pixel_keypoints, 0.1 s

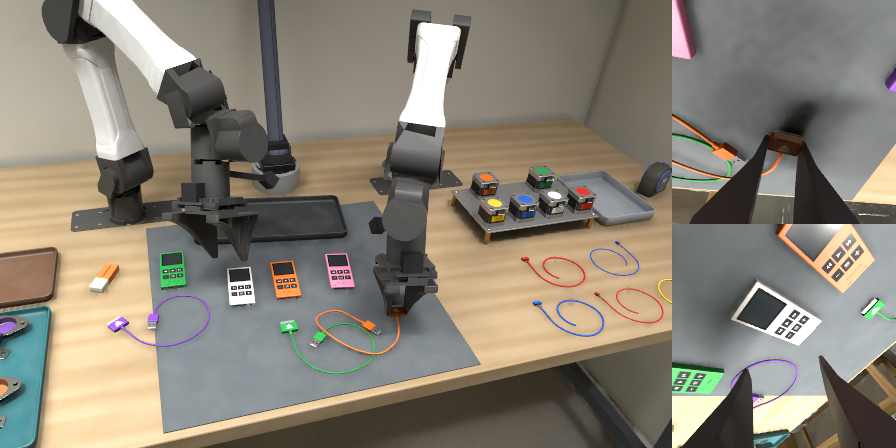R -169 45 926, -1 100 10, 88 5 -46, 56. L 95 132 920, -2 98 22, 99 0 11, 26. Camera 642, 6 -82 -57

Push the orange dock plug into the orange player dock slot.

R393428500 L562513500570622499548623501
